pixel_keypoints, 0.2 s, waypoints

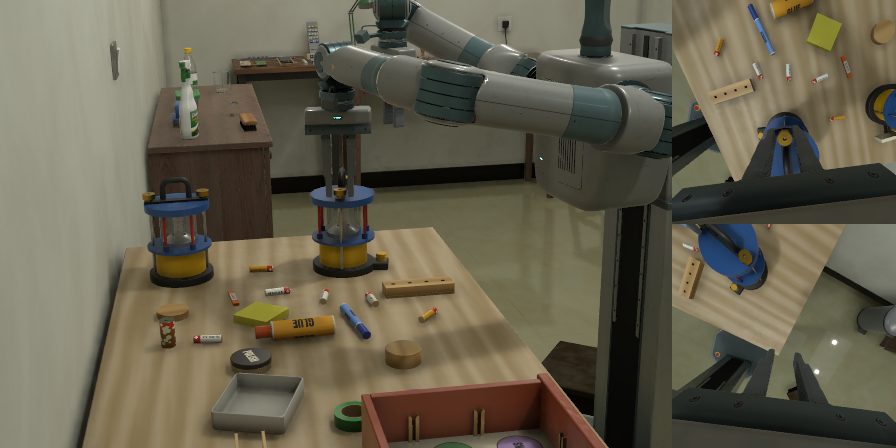R 130 -235 2178, 3 96 29, -44 -25 86, 35. L 8 -68 1921, 3 95 30, -100 2 3, 32. Base. Camera 688, -3 -96 -30

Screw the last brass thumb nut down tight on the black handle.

R555265500 L503360500494452493515445508
